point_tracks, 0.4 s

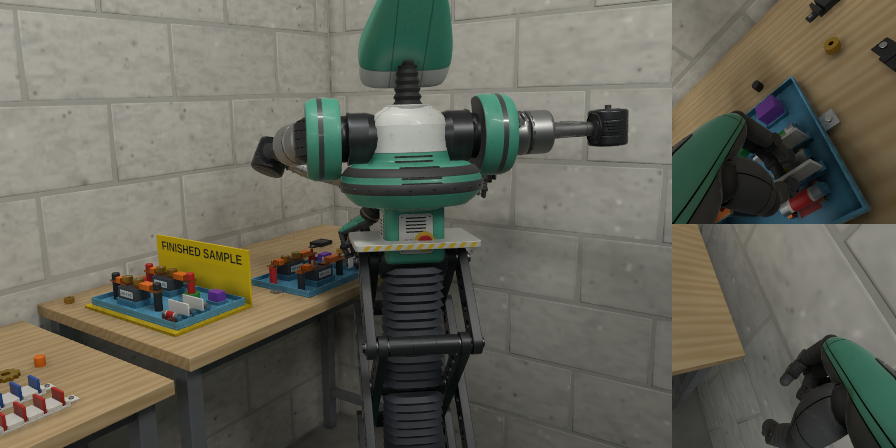R 451 -99 1961, 3 98 20, -5 -20 98, 24, tips 15 20 124, 15 74 126, 7 44 74, -10 40 66, -22 39 59. L 58 96 1824, 1 99 17, 81 9 -58, 1, tips 15 -38 124, 25 -53 125, 5 -54 124, -10 -43 56, -22 -42 51. Base. Camera 502, -3 -98 -20
0: (480.6, 152.5, 1.937)
1: (481.8, 192.2, 1.939)
2: (477.8, 190.0, 1.983)
3: (0.015, 0.020, 0.124)
4: (0.015, 0.074, 0.126)
5: (0.007, 0.044, 0.074)
6: (-0.010, 0.040, 0.066)
7: (-0.022, 0.039, 0.059)
10: (354.9, 215.3, 1.803)
11: (357.9, 256.6, 1.818)
12: (352.0, 255.7, 1.829)
13: (0.015, -0.038, 0.124)
14: (0.025, -0.053, 0.125)
15: (0.005, -0.054, 0.124)
16: (-0.010, -0.043, 0.056)
17: (-0.022, -0.042, 0.051)
base: (0.000, 0.000, 0.000)

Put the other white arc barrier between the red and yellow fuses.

0: (480.5, 152.5, 1.937)
1: (481.8, 192.2, 1.939)
2: (477.8, 190.0, 1.983)
7: (-0.021, 0.039, 0.059)
10: (354.9, 215.7, 1.803)
11: (359.1, 257.2, 1.815)
12: (350.9, 255.9, 1.832)
13: (0.015, -0.033, 0.124)
14: (0.024, -0.060, 0.125)
15: (0.005, -0.060, 0.125)
16: (-0.010, -0.043, 0.057)
